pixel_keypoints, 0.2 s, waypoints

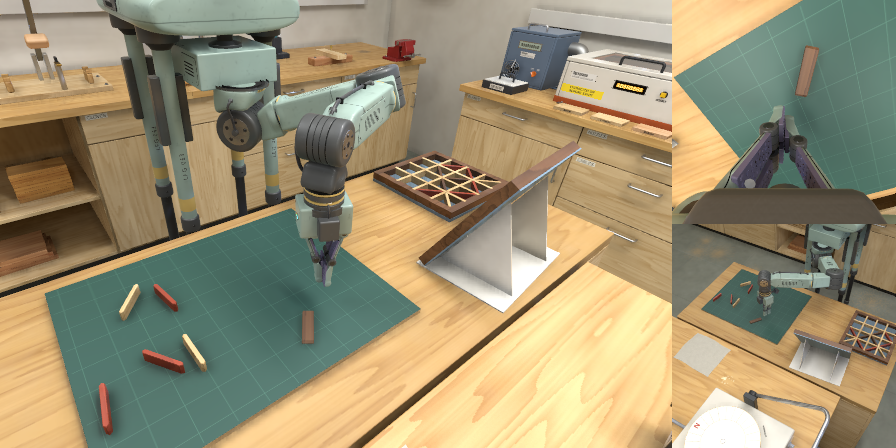R -25 85 715, -4 83 55, -97 9 -21, 0. Base. Camera 548, 4 -84 -55

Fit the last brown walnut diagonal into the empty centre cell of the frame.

R482495475495580479467583474 B500500500
